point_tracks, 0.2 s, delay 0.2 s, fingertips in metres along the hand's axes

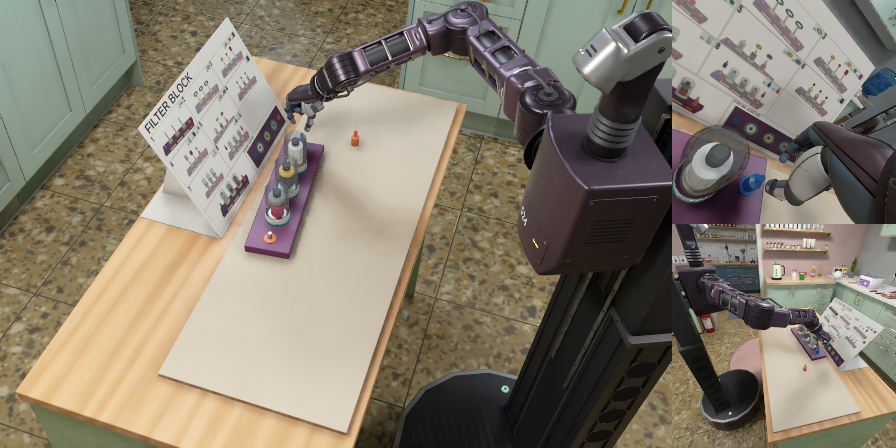R -80 -225 1654, -4 67 74, -82 -44 36, 14, tips 13 20 105, 13 59 105, 6 36 58, -8 34 50, -18 33 45. Base. Camera 1168, 4 -68 -74
0: (299.3, 78.6, 1.565)
1: (305.5, 125.4, 1.648)
2: (293.1, 119.5, 1.660)
3 thumb: (0.013, 0.020, 0.105)
4 index: (0.013, 0.059, 0.105)
5 middle: (0.006, 0.036, 0.058)
6 ring: (-0.008, 0.034, 0.050)
7 little: (-0.018, 0.033, 0.045)
base: (0.000, 0.000, 0.000)

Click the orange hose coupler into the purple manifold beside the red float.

0: (295.9, 62.2, 1.605)
1: (301.7, 108.2, 1.689)
2: (290.2, 103.6, 1.698)
3 thumb: (0.013, 0.022, 0.105)
4 index: (0.012, 0.056, 0.105)
5 middle: (0.006, 0.037, 0.062)
6 ring: (-0.008, 0.034, 0.056)
7 little: (-0.018, 0.034, 0.049)
